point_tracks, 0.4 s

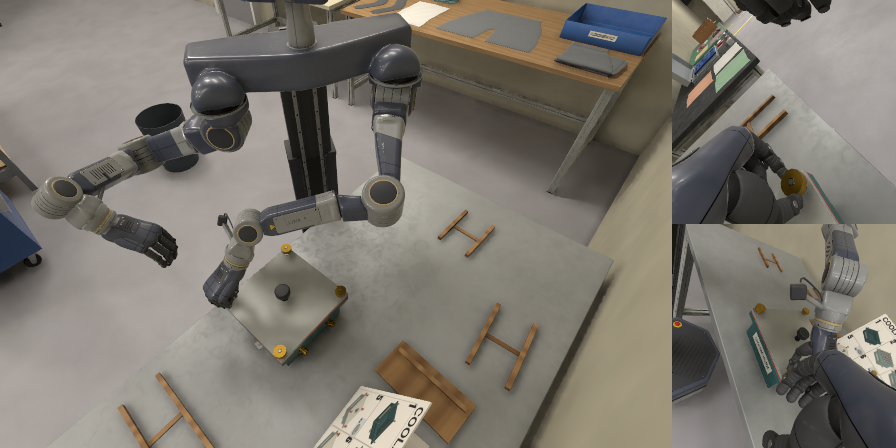R -431 71 855, 5 64 76, 100 0 -6, 40, tips 15 19 124, 21 74 126, 4 74 125, -13 75 122, -28 76 109. L -275 193 896, 6 66 75, 76 -52 39, 8, tips 18 -31 124, 15 -65 125, 7 -45 63, -10 -43 56, -22 -42 51. Base. Camera 916, -5 -65 -76
0: (135.5, 219.9, 0.764)
1: (147.4, 251.7, 0.857)
2: (170.9, 251.9, 0.853)
3: (0.015, 0.019, 0.124)
4: (0.021, 0.074, 0.126)
5: (0.004, 0.074, 0.125)
6: (-0.013, 0.075, 0.122)
7: (-0.028, 0.076, 0.109)
10: (212.3, 272.5, 0.805)
11: (232.5, 294.9, 0.901)
12: (222.7, 301.6, 0.890)
13: (0.018, -0.031, 0.124)
14: (0.015, -0.065, 0.125)
15: (0.007, -0.045, 0.063)
16: (-0.010, -0.043, 0.056)
17: (-0.022, -0.042, 0.051)
base: (0.000, 0.000, 0.000)

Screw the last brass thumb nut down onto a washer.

0: (135.2, 219.6, 0.764)
1: (147.1, 251.4, 0.858)
2: (170.7, 251.7, 0.854)
5: (0.004, 0.073, 0.125)
7: (-0.028, 0.077, 0.109)
10: (208.6, 267.6, 0.813)
11: (227.3, 291.1, 0.908)
12: (220.2, 295.4, 0.901)
13: (0.021, -0.072, 0.102)
14: (0.024, -0.024, 0.102)
16: (-0.011, -0.043, 0.056)
17: (-0.021, -0.041, 0.051)
